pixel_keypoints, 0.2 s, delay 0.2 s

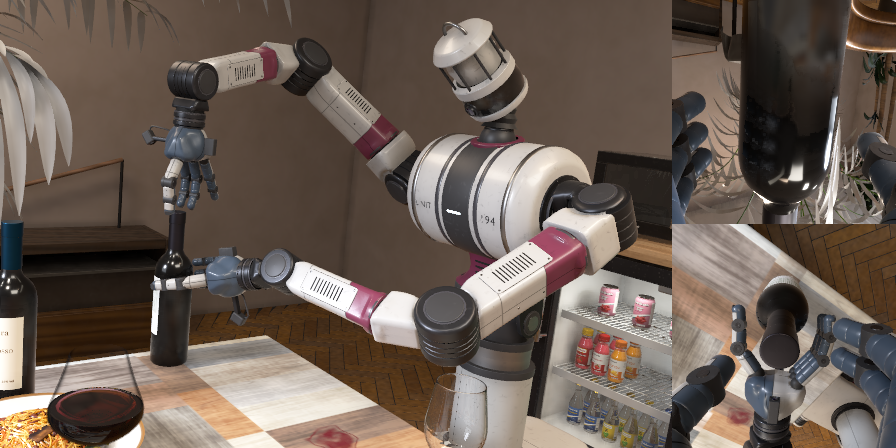R -296 -39 1351, -13 98 17, 25 -13 96, 70, tips 0 -46 145, 23 43 146, 0 42 147, -23 100 131. L -300 107 1369, -90 9 44, -43 11 -90, 111, tips 0 65 145, 23 -63 147, 0 -64 146, -23 -63 146. Camera 540, 10 -98 -17

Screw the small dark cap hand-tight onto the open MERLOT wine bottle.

R387341516371435514378429511t500501500i500501500m500501500r500503498 L429572476354588474396568480t500502500i500499500m500499500r500499500
